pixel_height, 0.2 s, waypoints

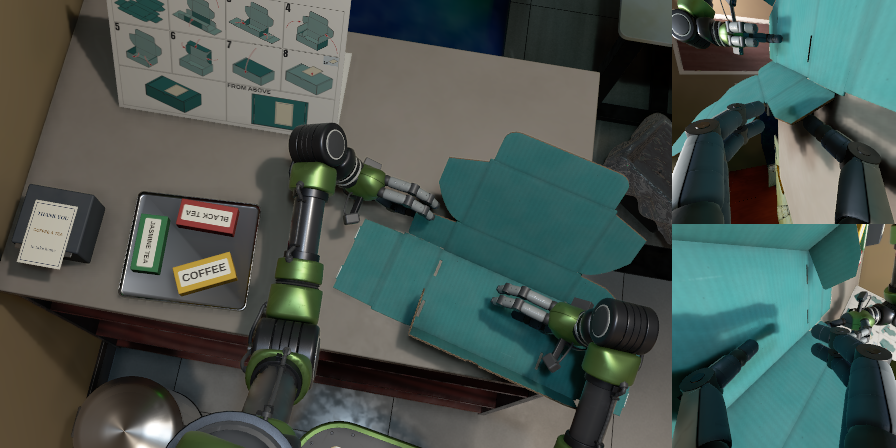R 308 1320 258, -70 60 39, -54 -80 28, 58, tips 0 -37 145, 12 38 147, -12 38 147. L 161 1313 429, 89 25 -37, -21 97 15, 42, tips 0 30 145, 12 -29 147, -12 -29 147. Base. Camera 1365, 0 96 29, 100 0 0

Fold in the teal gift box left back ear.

R509307035499500501534t500466496i500501500m500501500 L418223063499499499501t500501501i500499500m500500501 B500500500
